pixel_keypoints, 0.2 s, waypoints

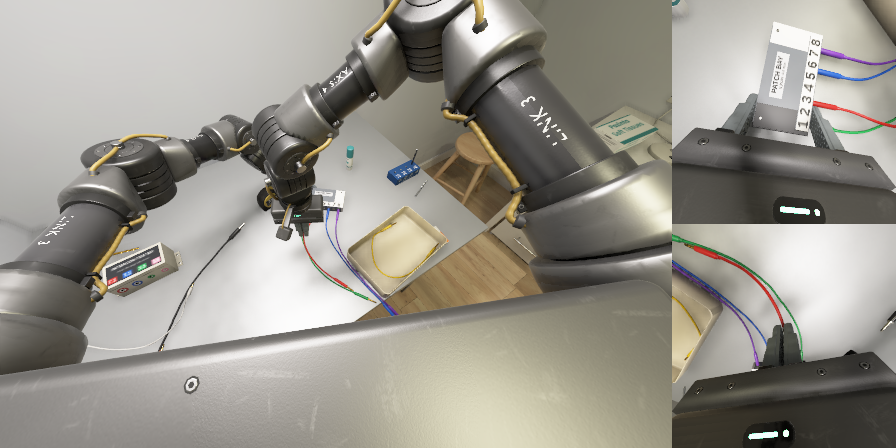R -85 19 584, 0 53 85, -100 4 -3, 3. L -86 -92 746, 61 48 63, -14 85 -51, 70. Base. Head -8 58. Camera 608, 0 -52 -85

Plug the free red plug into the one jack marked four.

R452481522463520518458519520 L447426507471473511476446504 B500500500 E500500
